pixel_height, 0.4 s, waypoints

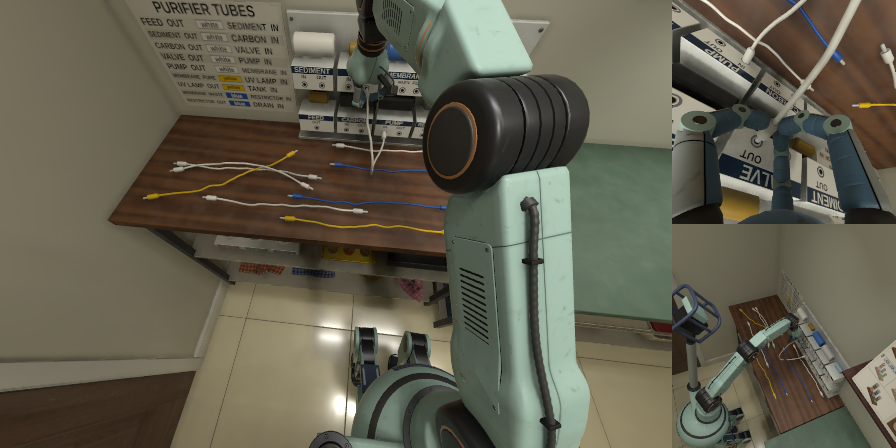R 70 372 599, -2 95 30, -100 0 -4, 8, tips 0 -25 131, 5 -1 132, -5 -1 133. Base. Head 6 60. Camera 566, 0 87 50, 100 0 0

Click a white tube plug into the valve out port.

R360098190500500500508t500506498i483494486m518493485 B500500500 E500500
